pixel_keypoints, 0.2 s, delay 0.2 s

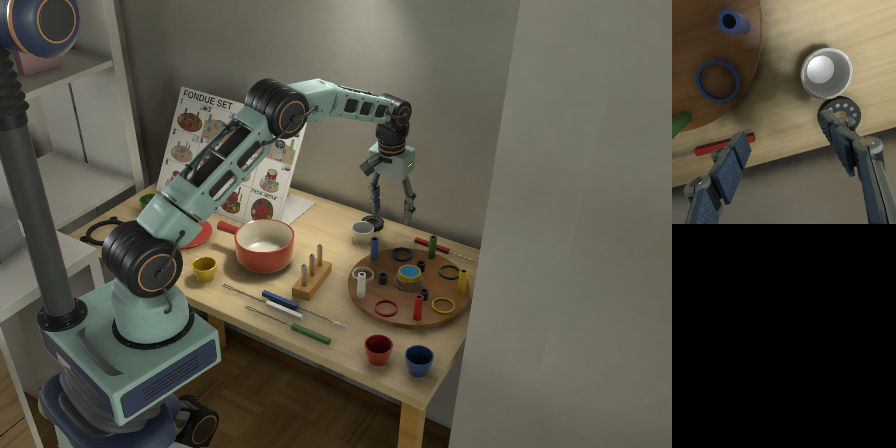R 139 -34 1675, 5 78 63, -84 -31 45, 78. Base. Camera 997, 1 -83 -56

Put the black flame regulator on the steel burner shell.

R537416542557480542523461543 B500500500
